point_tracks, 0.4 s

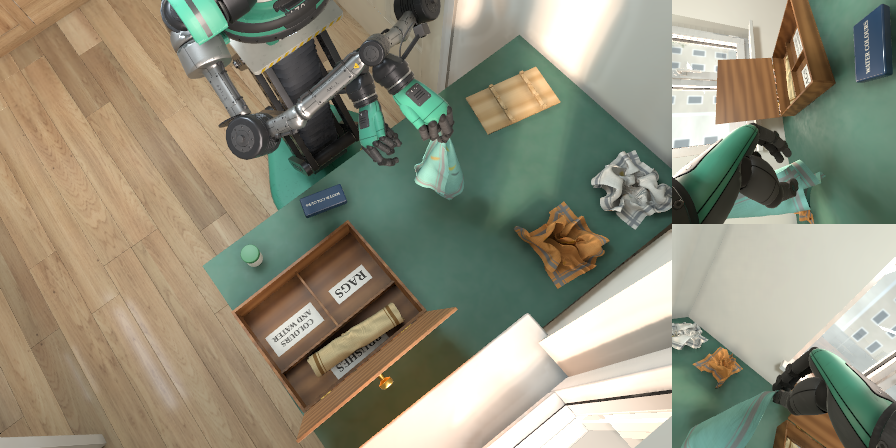R 216 -183 1145, 36 54 76, 60 49 -63, 0, tips 16 40 126, 24 51 125, 8 49 126, -10 43 56, -22 42 51. L 139 -175 1345, 74 41 52, 30 -91 29, 31, tips 15 -24 124, 24 -70 125, 6 -70 125, -10 -40 66, -21 -39 60. Base. Camera 2203, -12 -33 -93
0: (427.1, 91.1, 1.054)
1: (437.2, 131.6, 1.151)
2: (444.2, 135.5, 1.139)
3: (0.016, 0.040, 0.126)
4: (0.024, 0.051, 0.125)
5: (0.008, 0.049, 0.126)
6: (-0.010, 0.043, 0.056)
7: (-0.022, 0.042, 0.051)
10: (356.9, 124.7, 1.282)
11: (395.9, 140.9, 1.352)
12: (390.2, 159.3, 1.338)
13: (0.015, -0.024, 0.124)
14: (0.024, -0.070, 0.125)
15: (0.006, -0.070, 0.125)
16: (-0.010, -0.040, 0.066)
17: (-0.021, -0.039, 0.060)
base: (0.000, 0.000, 0.000)

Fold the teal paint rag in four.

0: (428.0, 90.0, 1.055)
1: (437.5, 131.0, 1.152)
2: (444.2, 135.1, 1.139)
3: (0.017, 0.062, 0.117)
4: (0.021, 0.042, 0.122)
5: (0.005, 0.038, 0.120)
6: (-0.010, 0.043, 0.055)
10: (356.0, 127.5, 1.282)
11: (395.8, 142.8, 1.351)
12: (390.1, 161.4, 1.337)
